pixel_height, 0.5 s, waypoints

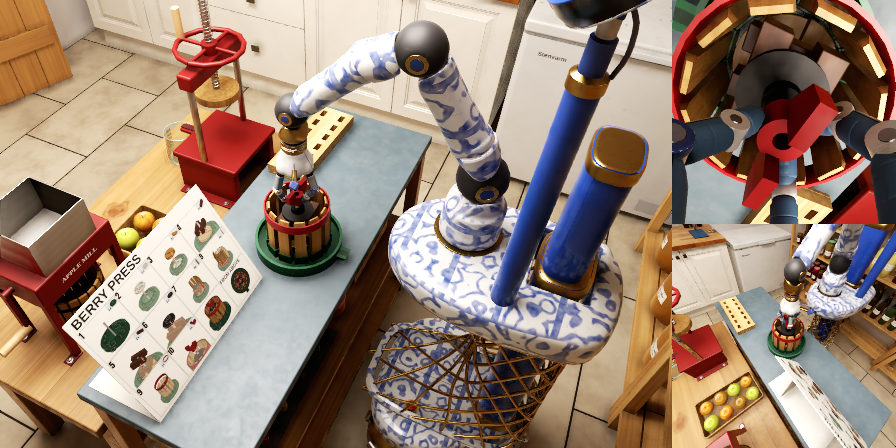R -83 982 993, 0 100 0, -88 0 47, 26, tips 0 -22 146, 18 10 147, -17 10 147. Base. Camera 1164, 1 74 67, 100 -1 0

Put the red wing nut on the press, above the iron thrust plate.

R296196174500500500485t500511496i488490494m511492494 B500500500
